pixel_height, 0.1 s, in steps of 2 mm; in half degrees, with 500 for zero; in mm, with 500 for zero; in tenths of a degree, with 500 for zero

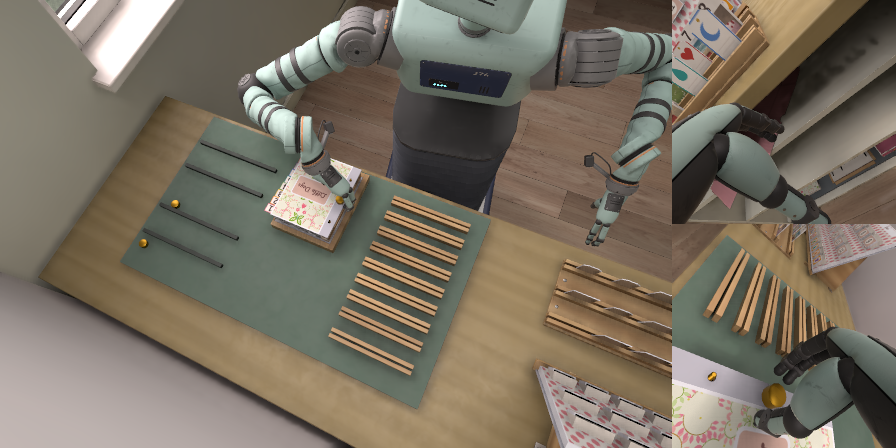R -87 977 464, 0 100 0, 67 0 -74, 38, tips 11 11 104, 17 62 106, 3 61 105. L 523 1111 426, 0 100 1, 27 -1 96, 81, tips 13 10 103, 18 -89 104, 3 -90 105. Base. Camera 1832, -10 92 37, 99 10 0

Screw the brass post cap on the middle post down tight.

R340197427500500500494t502506500i501499499m500500500 L591222360 B500500500
